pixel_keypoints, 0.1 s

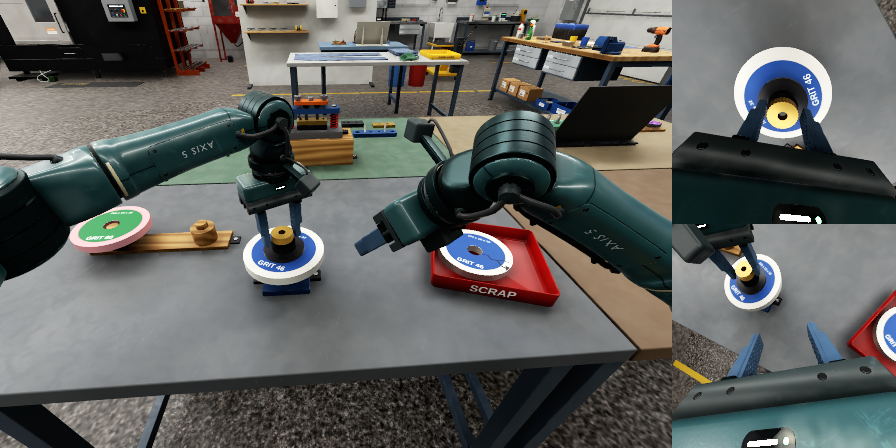R 66 17 435, -40 35 85, 77 -37 51, 62. L -99 18 550, 0 81 59, -85 31 -43, 47. Base. Head -4 36. Camera 1314, 0 -81 -59

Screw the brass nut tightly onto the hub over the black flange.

R602465500 L437424500433528482455498517 B500500500 E499500
